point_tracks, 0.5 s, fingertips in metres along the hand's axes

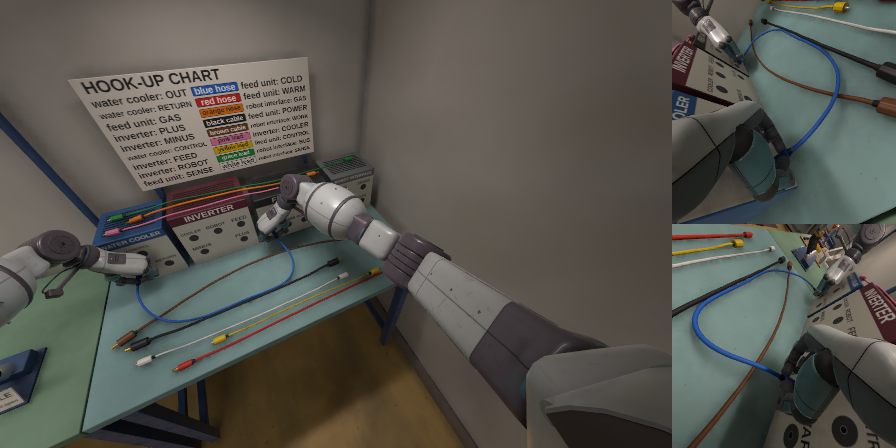R -233 47 941, -6 49 87, -89 37 -26, 0, tips 23 43 133, 28 71 137, 9 56 79. L -647 184 800, -30 55 78, -88 16 -45, 1, tips 26 -42 133, 27 -71 136, 9 -56 79. Base. Camera 736, 0 -72 -69
0: (269.4, 219.8, 0.837)
1: (277.4, 234.2, 0.944)
2: (272.5, 236.2, 0.939)
3 thumb: (0.023, 0.043, 0.133)
4 index: (0.028, 0.071, 0.137)
5 middle: (0.009, 0.056, 0.079)
10: (125.0, 263.7, 0.706)
11: (134.9, 279.8, 0.795)
12: (142.7, 278.1, 0.805)
13 thumb: (0.026, -0.042, 0.133)
14 index: (0.027, -0.071, 0.136)
15 middle: (0.009, -0.056, 0.079)
base: (0.000, 0.000, 0.000)

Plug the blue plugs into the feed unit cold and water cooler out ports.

0: (267.2, 217.0, 0.845)
1: (275.3, 231.6, 0.952)
2: (270.4, 233.5, 0.947)
3 thumb: (0.027, 0.065, 0.121)
4 index: (0.031, 0.051, 0.123)
5 middle: (0.009, 0.055, 0.079)
10: (125.7, 259.3, 0.716)
11: (135.5, 275.5, 0.805)
12: (143.0, 274.0, 0.814)
13 thumb: (0.027, -0.060, 0.123)
14 index: (0.031, -0.052, 0.123)
15 middle: (0.009, -0.056, 0.078)
